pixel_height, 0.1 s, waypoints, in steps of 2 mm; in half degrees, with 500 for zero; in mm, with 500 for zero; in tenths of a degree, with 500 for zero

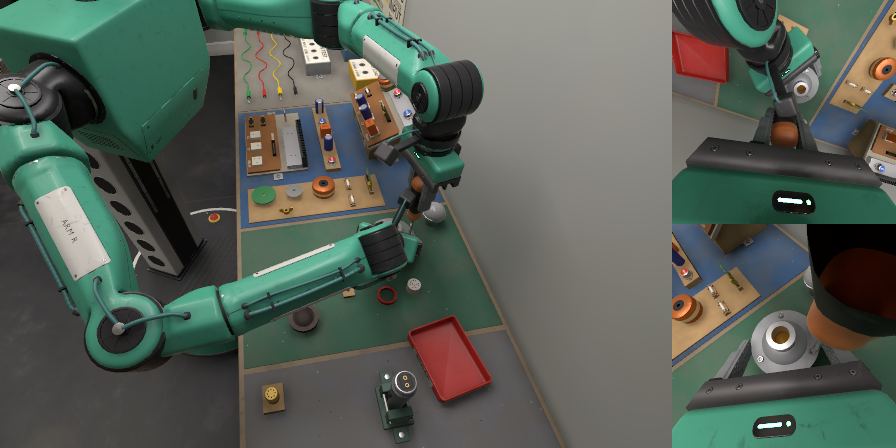R 121 644 476, 23 72 66, 94 1 -34, 98. L 148 490 448, 0 100 1, -37 -1 93, 29. Base. Camera 1497, 0 78 62, 100 0 0

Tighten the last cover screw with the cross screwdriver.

R391235426499500500490 L418196503500584501471 B500500500
